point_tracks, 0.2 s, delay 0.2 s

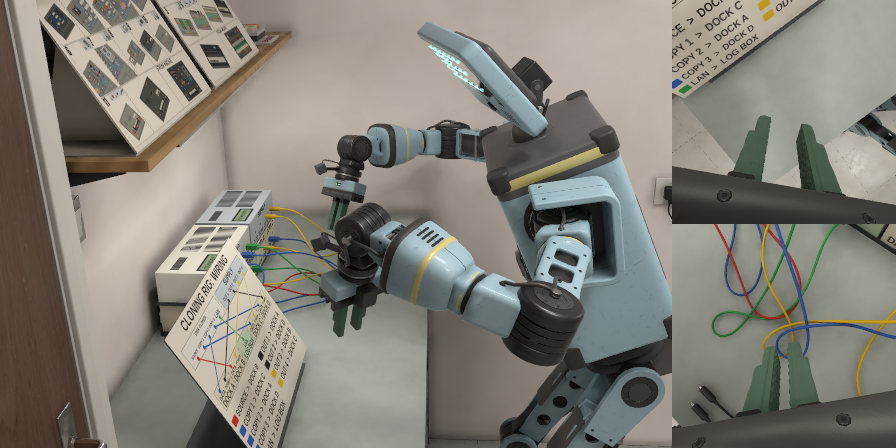R -3 6 2044, -25 97 -1, -69 -17 70, 10. L 20 176 1377, -11 80 58, 82 -26 51, 26. Base. Camera 900, -5 -93 -37
0: (345.2, 180.2, 2.046)
1: (337.7, 226.1, 2.034)
2: (329.8, 224.2, 2.055)
10: (355.3, 271.1, 1.307)
11: (357.3, 319.8, 1.389)
12: (335.7, 328.4, 1.365)
base: (0.000, 0.000, 0.000)

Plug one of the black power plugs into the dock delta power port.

0: (367.9, 179.1, 2.126)
1: (367.8, 222.6, 2.096)
2: (357.4, 222.3, 2.108)
10: (355.4, 271.0, 1.307)
11: (357.4, 319.8, 1.389)
12: (335.8, 328.3, 1.365)
